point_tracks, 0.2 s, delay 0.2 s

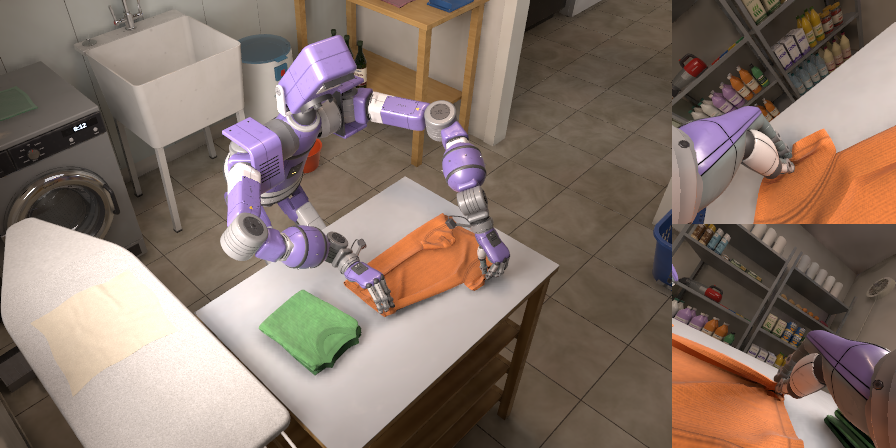R 139 215 1618, 50 86 10, 36 -11 -93, 0, tips 14 41 125, 22 52 126, 2 51 125, -12 47 122. L 430 142 1710, 3 74 67, -61 -52 61, 0, tips 15 -35 125, 20 -50 125, 5 -49 126, -13 -47 122. Base. Camera 2102, -3 -74 -67
0: (364.6, 265.0, 1.606)
1: (385.2, 303.3, 1.627)
2: (388.5, 303.4, 1.608)
3: (0.014, 0.041, 0.125)
4: (0.022, 0.052, 0.126)
5: (0.002, 0.051, 0.125)
6: (-0.012, 0.047, 0.122)
10: (493.1, 242.6, 1.630)
11: (484.5, 271.3, 1.716)
12: (489.8, 275.3, 1.704)
13: (0.015, -0.035, 0.125)
14: (0.020, -0.050, 0.125)
15: (0.005, -0.049, 0.126)
16: (-0.013, -0.047, 0.122)
base: (0.000, 0.000, 0.000)

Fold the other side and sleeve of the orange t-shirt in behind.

0: (364.7, 265.1, 1.606)
1: (385.3, 303.3, 1.627)
2: (388.6, 303.5, 1.608)
3: (0.020, 0.078, 0.105)
4: (0.018, 0.028, 0.115)
5: (0.005, 0.040, 0.119)
6: (-0.012, 0.048, 0.122)
10: (492.7, 241.9, 1.631)
11: (484.3, 270.6, 1.717)
12: (489.7, 274.6, 1.705)
13: (0.020, -0.075, 0.105)
14: (0.018, -0.028, 0.114)
15: (0.005, -0.036, 0.119)
16: (-0.013, -0.048, 0.122)
